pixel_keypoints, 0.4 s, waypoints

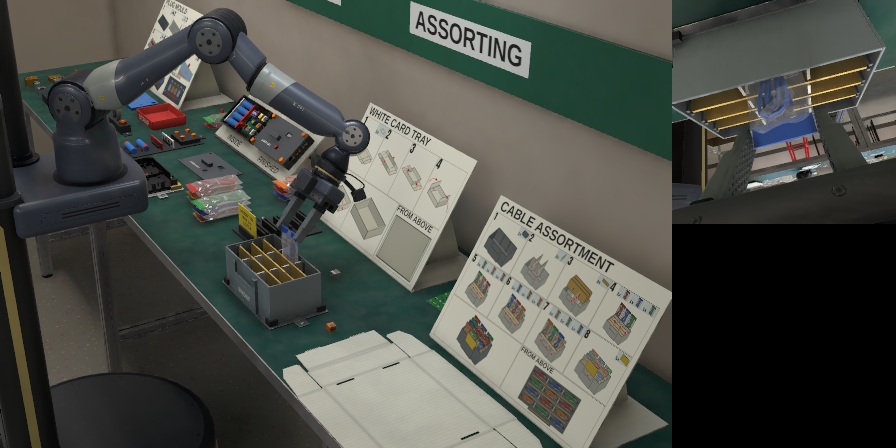R -90 12 1933, -55 83 -1, 56 36 -74, 56. Base. Camera 1000, 0 -90 -44

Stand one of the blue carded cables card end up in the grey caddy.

R487437501446501500463521502 B500500500
